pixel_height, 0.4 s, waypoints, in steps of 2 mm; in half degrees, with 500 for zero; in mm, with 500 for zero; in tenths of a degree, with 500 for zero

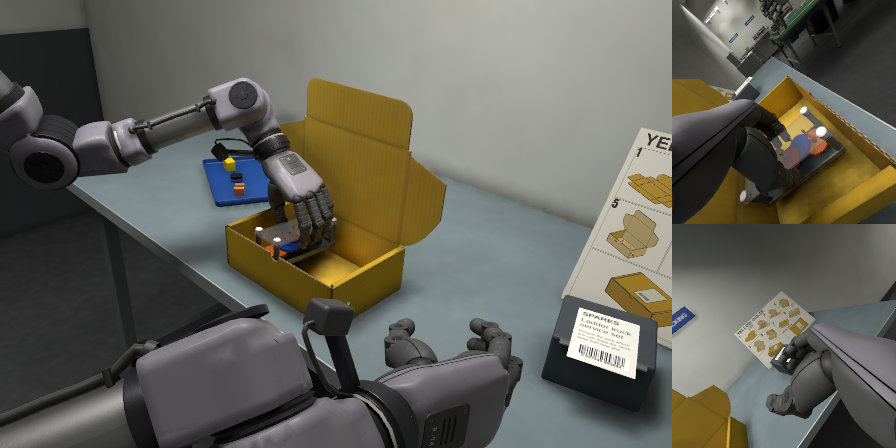R 104 304 375, 8 27 96, 100 3 -9, 47, tips 15 16 125, 23 78 125, 5 78 125, -14 78 122, -35 79 110. L -52 453 813, 10 99 -3, -68 10 73, 40, tips 15 -19 124, 23 -75 125, 5 -73 125, -13 -77 122, -34 -74 109. Base. Camera 1317, 2 47 88, 100 -4 0

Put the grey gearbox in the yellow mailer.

R442333507t500499500i500500501m500500501r500500500l500500500 L295245421500500500484t500493499i500503500m500503500r500503500l498501500 B500500500
